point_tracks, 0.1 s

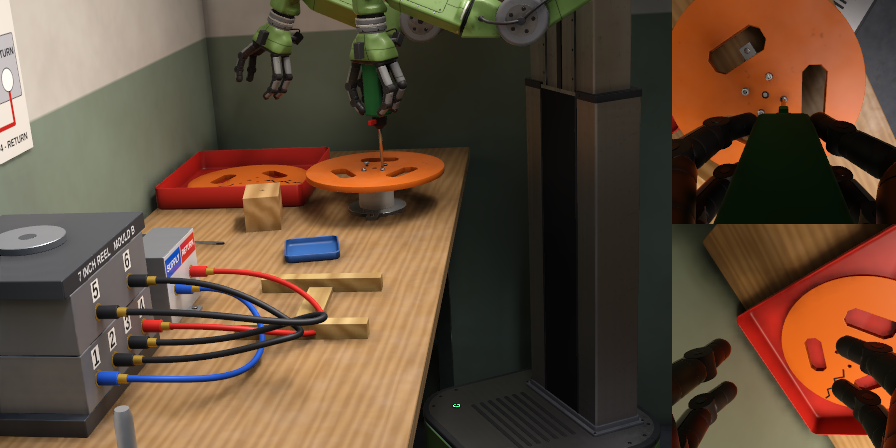R -181 -326 2440, -34 86 38, 72 50 -48, 76, tips 18 -46 146, 18 46 146, -18 45 147, -18 -46 147. L 82 -232 2062, 9 95 30, 73 14 -67, 35, tips 20 25 145, 18 -26 146, -18 -24 146, -18 23 145. Base. Camera 617, -7 -95 -30
0: (274.0, 36.5, 2.394)
1: (243.9, 75.3, 2.463)
2: (271.8, 92.9, 2.417)
3: (0.018, -0.046, 0.146)
4: (0.018, 0.046, 0.146)
5: (-0.018, 0.045, 0.147)
6: (-0.018, -0.046, 0.147)
10: (371.8, 45.6, 2.026)
11: (386.9, 107.1, 2.044)
12: (366.0, 105.2, 2.080)
13: (0.020, 0.025, 0.145)
14: (0.018, -0.026, 0.146)
15: (-0.018, -0.024, 0.146)
16: (-0.018, 0.023, 0.145)
base: (0.000, 0.000, 0.000)

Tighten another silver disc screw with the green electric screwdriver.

0: (273.7, 36.6, 2.394)
1: (243.6, 75.4, 2.463)
2: (271.5, 93.1, 2.416)
5: (-0.018, 0.046, 0.147)
6: (-0.018, -0.045, 0.147)
10: (372.0, 45.1, 2.026)
11: (384.5, 106.4, 2.049)
12: (368.8, 105.1, 2.075)
13: (0.019, -0.010, 0.128)
14: (0.019, 0.023, 0.117)
15: (-0.018, 0.022, 0.118)
16: (-0.018, -0.022, 0.118)
